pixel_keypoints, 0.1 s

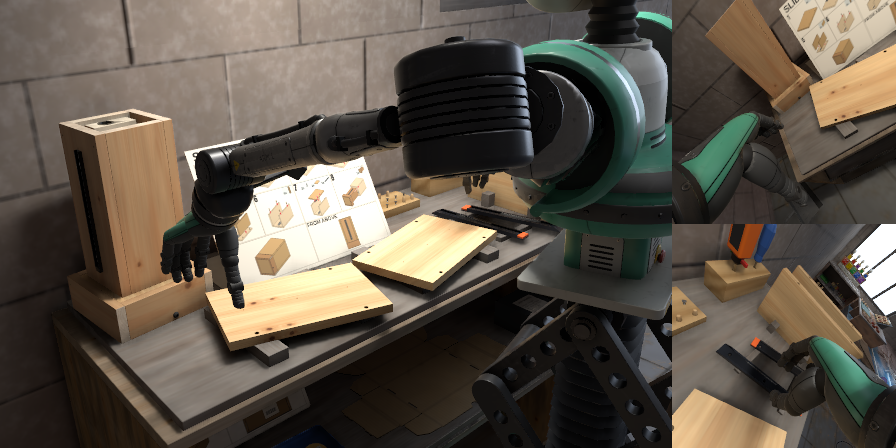R 318 -90 1503, 2 93 37, 60 -31 73, 38, tips 15 21 124, 24 73 125, 6 73 125, -10 41 66, -22 39 60. L -165 83 892, 4 92 38, 64 27 -72, 96, tips 15 12 123, 21 -106 124, 4 -106 125, -13 -107 122, -28 -104 102. Base. Camera 1454, -3 -92 -38

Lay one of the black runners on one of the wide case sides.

R646384510636462512648453507t500501500i500499500r500500500l500500500 B500500500
